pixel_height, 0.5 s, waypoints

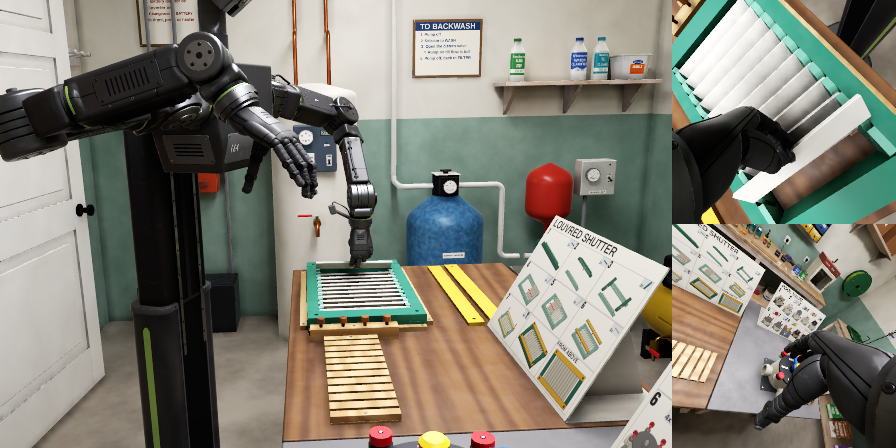R -84 126 818, 0 100 0, 95 0 -33, 81, tips 13 -10 103, 18 89 104, 3 90 105, -11 90 102, -24 88 86. L 43 467 1615, -7 77 64, -5 -64 77, 0, tips 13 -34 104, 19 -46 105, 6 -46 105, -8 -36 47, -18 -35 43. Base. Camera 539, 0 21 98, 100 2 0

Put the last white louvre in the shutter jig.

R278187413 L355262064499501501500t505464476i496519490m498520487r500501500l500500500 B500500500
